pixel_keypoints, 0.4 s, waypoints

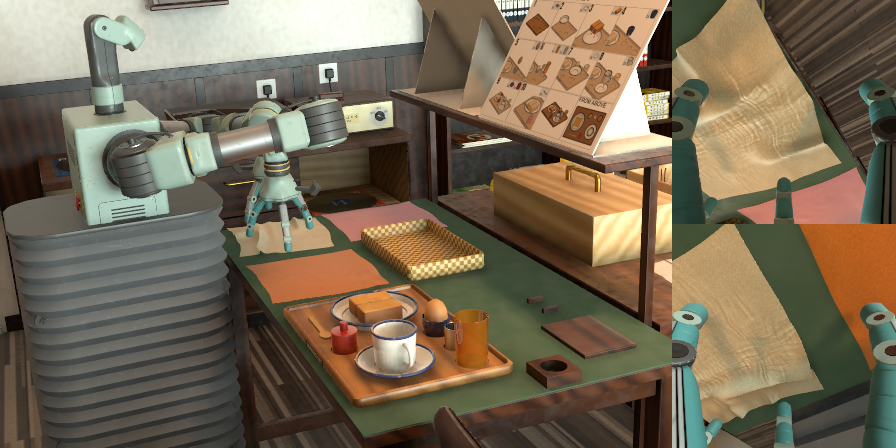R -126 23 2160, 6 94 35, -74 27 -61, 142, tips 0 -83 146, 72 42 146, -72 41 146. L -159 -31 2347, 7 96 26, -23 -23 94, 142, tips 0 83 146, 72 -41 146, -71 -41 147. Base. Camera 702, -6 -95 -30

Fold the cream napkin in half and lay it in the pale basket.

R443442485482509467415525497t500501500i499499501m500500500 L431404512443457513425485516t500500500i500501500m500499500 B500500500
